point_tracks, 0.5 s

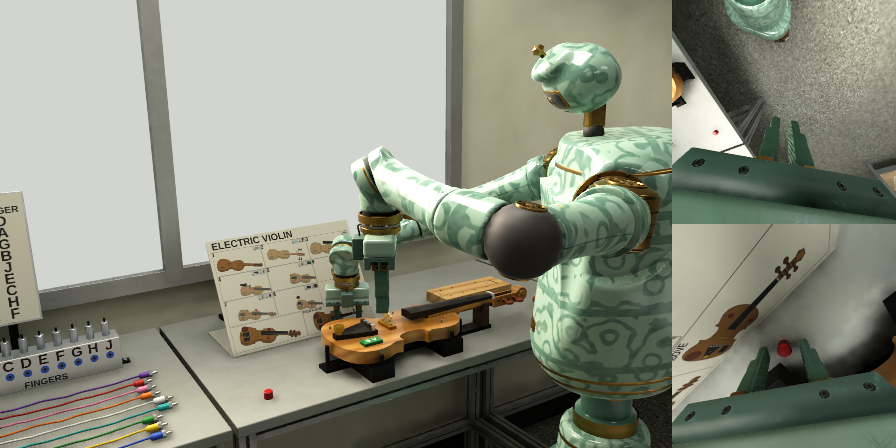R 33 276 1692, 4 97 24, 100 -4 -2, 42. L 75 128 1049, 4 97 23, -12 23 -96, 13. Base. Camera 684, -3 -97 -23
0: (345.9, 284.8, 1.663)
1: (335.8, 328.6, 1.693)
2: (359.3, 327.8, 1.691)
10: (379.6, 230.5, 1.021)
11: (380.8, 305.7, 1.033)
12: (381.8, 298.6, 1.065)
base: (0.000, 0.000, 0.000)

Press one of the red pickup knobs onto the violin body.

0: (346.6, 287.8, 1.664)
1: (336.2, 331.5, 1.693)
2: (359.7, 330.8, 1.692)
10: (379.7, 230.4, 1.021)
11: (380.8, 305.7, 1.033)
12: (381.9, 298.5, 1.065)
